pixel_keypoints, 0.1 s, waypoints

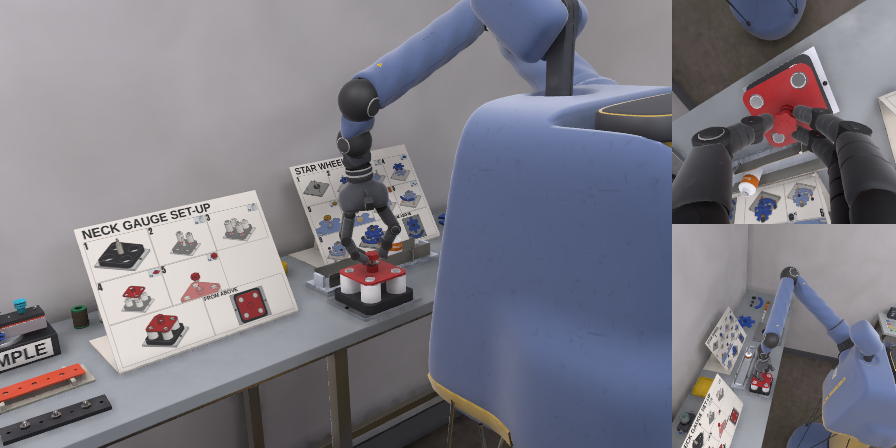R 83 64 1512, 16 93 34, -98 18 -3, 23, tips 0 -25 176, 15 21 177, -15 21 177. Base. Camera 629, -6 -96 -29

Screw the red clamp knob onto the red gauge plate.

R526466504540540495528540504t500512496i500492498m500490497 B500500500
